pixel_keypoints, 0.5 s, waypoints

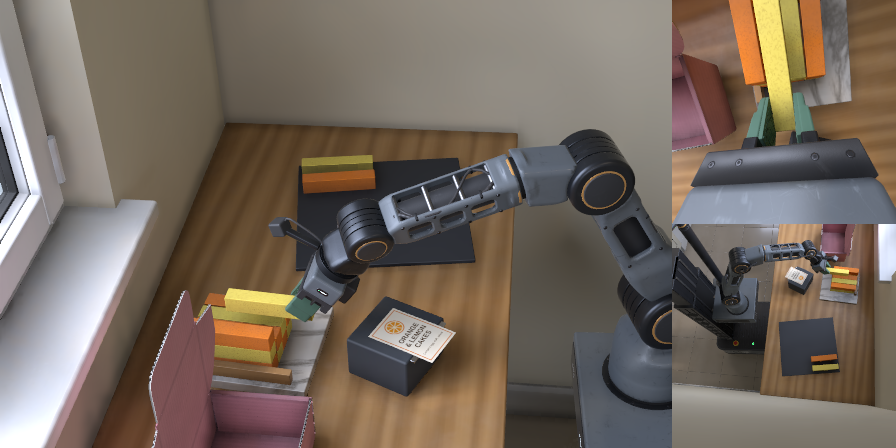R -52 122 1726, -50 59 63, 22 -62 75, 24. Camera 1292, -6 -79 -61

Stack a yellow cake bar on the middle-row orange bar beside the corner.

R499559507459639506464614505
